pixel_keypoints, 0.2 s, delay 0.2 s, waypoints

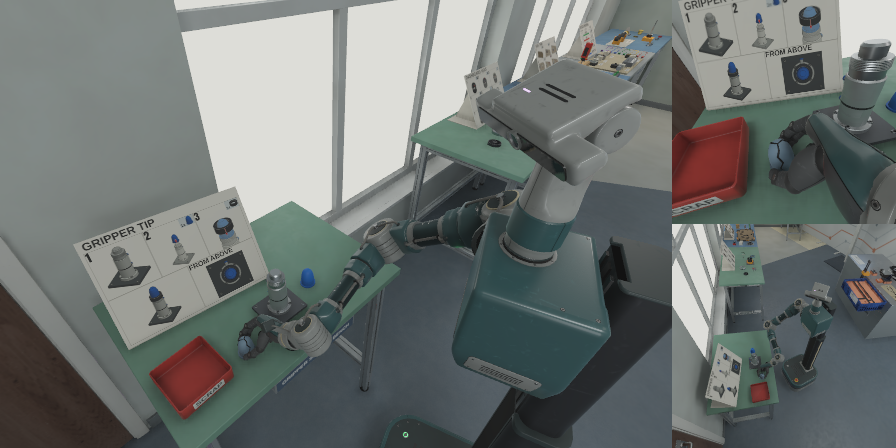R -231 316 912, -67 69 26, -33 -60 73, 36, tips 16 21 125, 24 71 126, 7 72 125, -10 42 59, -22 41 53. Base. Camera 844, 1 -78 -63

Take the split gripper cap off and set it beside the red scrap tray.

R441628486415689481411656491t500495500i500508500m500507500r500500501l500500501 B500500500
